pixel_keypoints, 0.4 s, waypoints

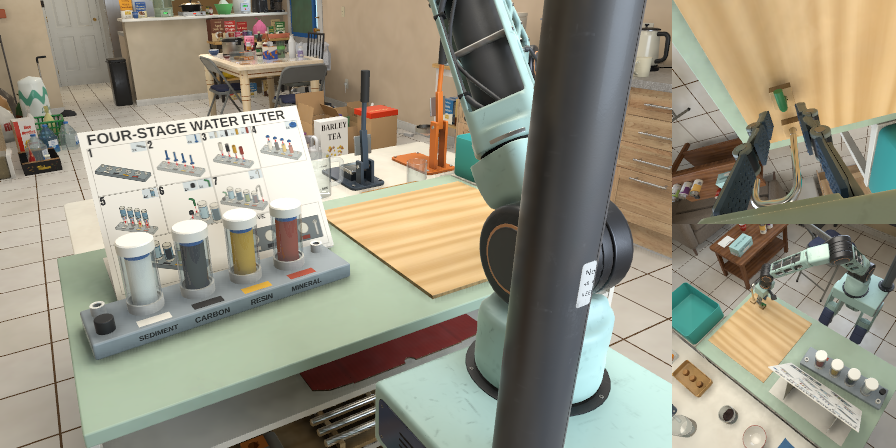R 389 -41 1074, 28 82 50, -46 -34 82, 34. Base. Camera 483, -2 -92 -39

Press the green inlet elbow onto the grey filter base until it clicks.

R686413513703497513683484512 B500500500
